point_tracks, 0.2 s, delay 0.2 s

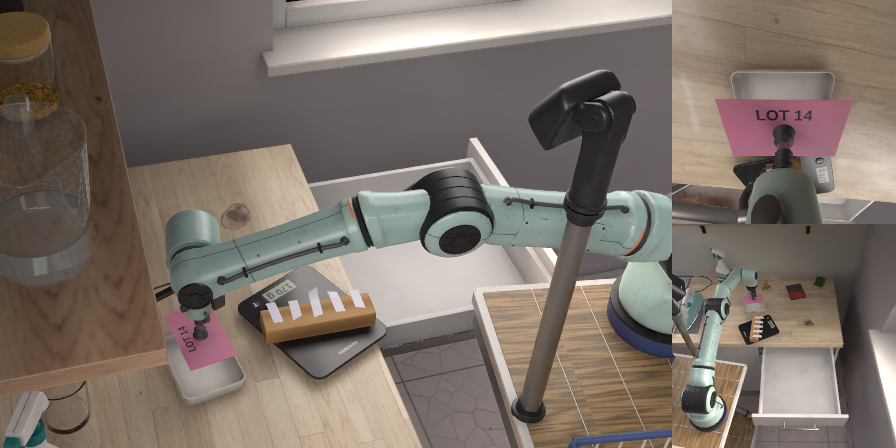R -215 177 1512, -4 75 66, -65 -52 55, 0. Camera 1369, 4 -75 -66
0: (195.2, 280.7, 1.433)
1: (203.2, 337.8, 1.507)
2: (196.1, 330.3, 1.518)

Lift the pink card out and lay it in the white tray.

0: (195.4, 289.1, 1.443)
1: (203.4, 345.4, 1.517)
2: (196.3, 338.0, 1.528)
